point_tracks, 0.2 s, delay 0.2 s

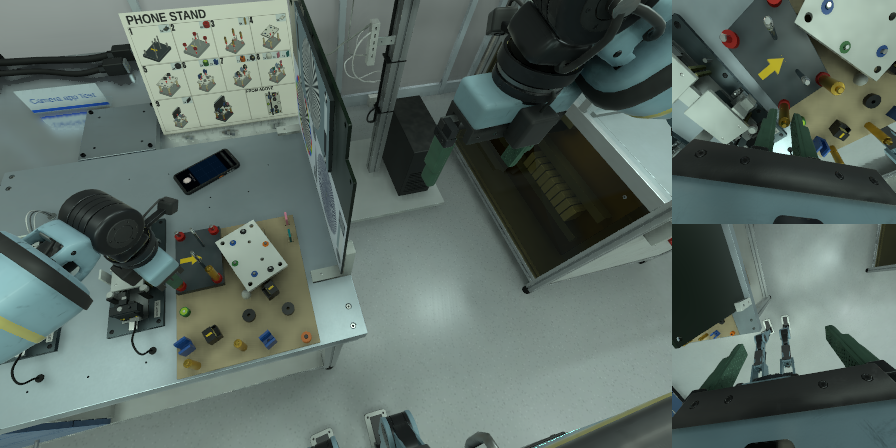R 176 -77 404, -4 50 87, 95 -24 18, 110. L -315 102 594, -4 50 87, 81 52 -26, 21. Base. Camera 655, 4 -50 -87
0: (523.1, 81.5, 0.300)
1: (425.8, 174.6, 0.393)
2: (513.8, 153.8, 0.416)
10: (136.6, 249.5, 0.490)
11: (176.3, 282.6, 0.588)
12: (161.9, 270.6, 0.599)
base: (0.000, 0.000, 0.000)

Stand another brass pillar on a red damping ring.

0: (523.3, 81.5, 0.300)
1: (425.9, 174.6, 0.393)
2: (513.9, 153.8, 0.416)
10: (137.2, 252.2, 0.451)
11: (180.2, 287.6, 0.549)
12: (163.6, 273.7, 0.560)
